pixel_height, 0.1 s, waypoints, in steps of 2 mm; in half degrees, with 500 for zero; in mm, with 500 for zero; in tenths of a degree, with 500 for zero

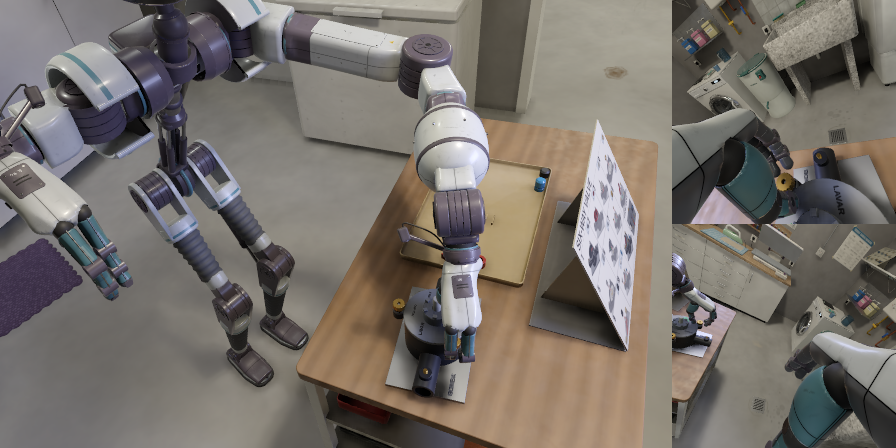R -409 501 490, 0 100 0, 77 0 -64, 119, tips 21 -14 152, 30 130 154, 6 130 155. L 121 873 557, -1 100 0, -4 0 100, 30, tips 21 -32 153, 34 -82 154, 9 -83 154. Base. Camera 1795, -8 69 72, 99 12 0

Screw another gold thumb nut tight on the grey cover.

R089257647500500500500 L452339461500451499501t500500500m500501500 B501500500
